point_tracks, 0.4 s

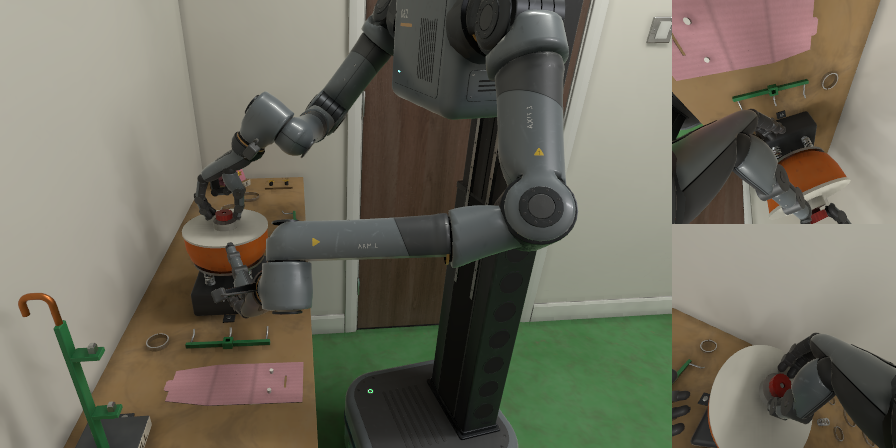R -232 -25 887, 1 90 43, -99 -6 15, 41, tips 17 18 123, 26 75 125, 6 75 124, -13 40 67. L -189 96 811, -53 -46 71, 1 -84 -54, 96, tips 17 13 122, 29 -106 123, 6 -107 125, -18 -107 121. Base. Camera 579, 0 -90 -44
0: (214.6, 154.2, 0.836)
1: (236.2, 211.9, 0.883)
2: (208.2, 210.2, 0.892)
3: (0.017, 0.018, 0.123)
4: (0.026, 0.075, 0.125)
5: (0.006, 0.075, 0.124)
6: (-0.013, 0.040, 0.067)
10: (260.5, 313.4, 0.726)
11: (230.5, 249.4, 0.779)
12: (237.6, 297.6, 0.842)
13: (0.017, 0.013, 0.122)
14: (0.029, -0.106, 0.123)
15: (0.006, -0.107, 0.125)
16: (-0.018, -0.107, 0.121)
base: (0.000, 0.000, 0.000)

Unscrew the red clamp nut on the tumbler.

0: (215.5, 154.0, 0.834)
1: (235.4, 213.0, 0.876)
2: (210.5, 208.5, 0.896)
10: (260.5, 313.5, 0.726)
11: (230.5, 249.4, 0.779)
12: (237.6, 297.7, 0.842)
